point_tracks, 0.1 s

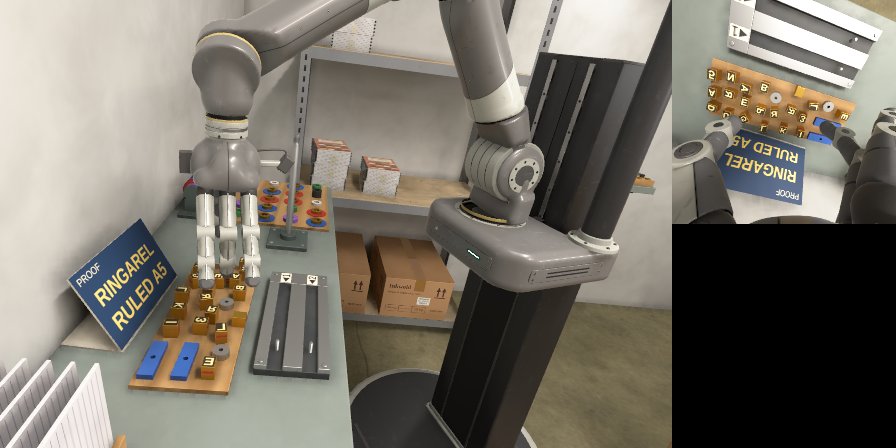R -179 34 683, -12 91 39, 29 41 -87, 108, tips 0 -71 176, 30 122 159, 0 61 178, -30 122 159. Base. Camera 463, 13 -91 -39
0: (224.8, 172.3, 0.636)
1: (221.0, 227.6, 0.738)
2: (225.9, 263.7, 0.627)
3: (0.000, -0.071, 0.176)
4: (0.030, 0.122, 0.159)
5: (0.000, 0.061, 0.178)
6: (-0.030, 0.122, 0.159)
base: (0.000, 0.000, 0.000)

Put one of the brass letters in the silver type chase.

0: (223.4, 180.1, 0.637)
1: (222.0, 237.0, 0.732)
2: (221.7, 268.5, 0.634)
3: (0.000, -0.063, 0.176)
4: (0.030, 0.125, 0.156)
5: (0.000, 0.049, 0.178)
6: (-0.030, 0.125, 0.156)
